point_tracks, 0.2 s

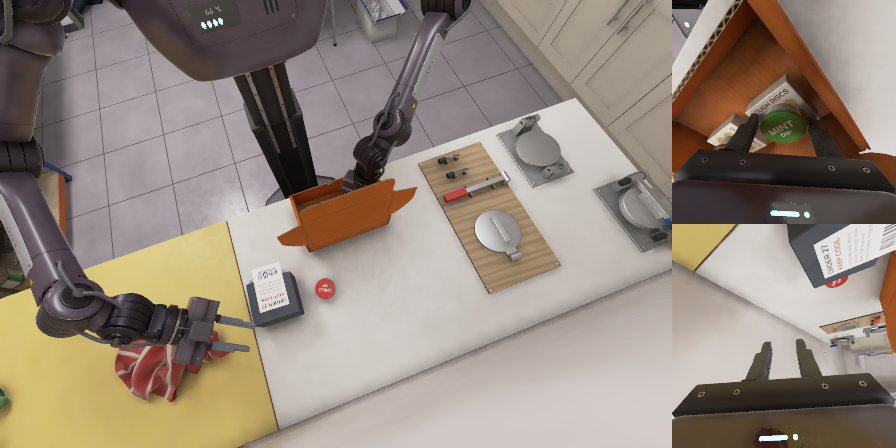R -182 226 602, 81 33 49, 17 -93 34, 32. L 67 -40 871, -8 60 80, 91 38 -20, 68. Base. Camera 847, -5 -35 -93
0: (181.3, 326.0, 0.543)
1: (240.9, 349.5, 0.593)
2: (248.1, 322.1, 0.610)
10: (364.3, 179.9, 0.775)
11: (372.1, 215.0, 0.862)
12: (344.1, 203.9, 0.880)
base: (0.000, 0.000, 0.000)

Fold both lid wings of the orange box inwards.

0: (181.3, 326.1, 0.543)
1: (240.9, 349.5, 0.593)
2: (248.0, 322.1, 0.610)
10: (364.6, 178.3, 0.768)
11: (372.4, 213.9, 0.855)
12: (344.2, 202.7, 0.873)
